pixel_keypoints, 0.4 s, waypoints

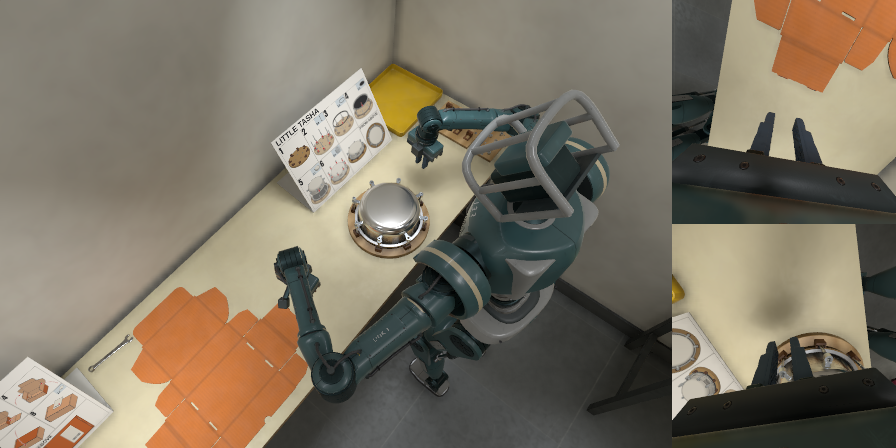R 283 -204 1518, 6 47 88, 64 66 -40, 18. L -94 190 1292, 6 49 87, -85 -44 30, 26. Base. Camera 1381, -6 -48 -88

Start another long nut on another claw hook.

R627351527616382524625391526 L460575500459594500472605500 B500500500
